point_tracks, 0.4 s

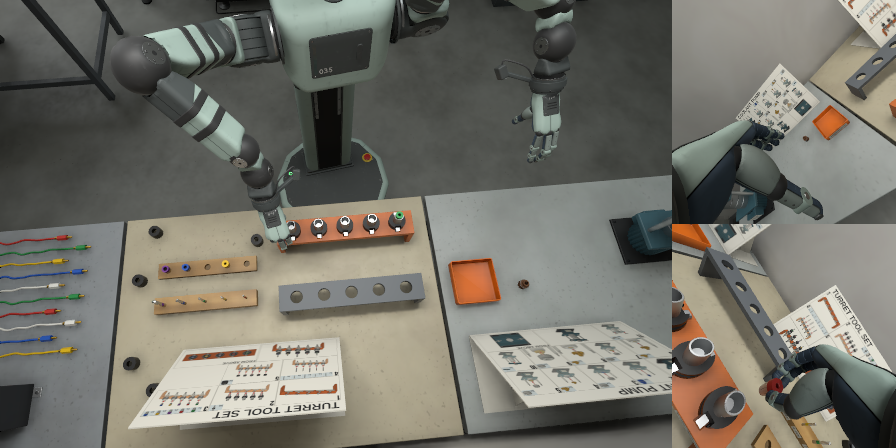R -131 31 968, 0 34 94, 29 90 -33, 12, tips 13 27 104, 20 52 105, 5 51 105, -8 36 47. L 416 -187 844, 0 34 94, -23 -92 33, 81, tips 13 10 103, 18 -89 104, 3 -89 105, -11 -90 102. Base. Camera 1087, 0 -34 -94
0: (276.1, 218.4, 0.855)
1: (281.6, 229.5, 0.973)
2: (284.7, 241.0, 0.963)
3: (0.013, 0.027, 0.104)
4: (0.020, 0.052, 0.105)
5: (0.005, 0.051, 0.105)
6: (-0.008, 0.036, 0.047)
10: (552.4, 104.2, 0.731)
11: (514.8, 119.4, 0.860)
12: (532.5, 158.0, 0.827)
13: (0.013, 0.010, 0.103)
14: (0.018, -0.089, 0.104)
15: (0.003, -0.089, 0.105)
16: (-0.011, -0.090, 0.102)
base: (0.000, 0.000, 0.000)

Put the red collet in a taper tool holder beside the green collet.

0: (327.6, 202.5, 0.844)
1: (327.0, 217.7, 0.960)
2: (330.2, 224.6, 0.954)
3: (0.013, 0.037, 0.101)
4: (0.019, 0.046, 0.103)
5: (0.005, 0.046, 0.102)
6: (-0.008, 0.035, 0.047)
10: (552.5, 103.9, 0.731)
11: (514.8, 119.3, 0.860)
12: (532.5, 157.8, 0.827)
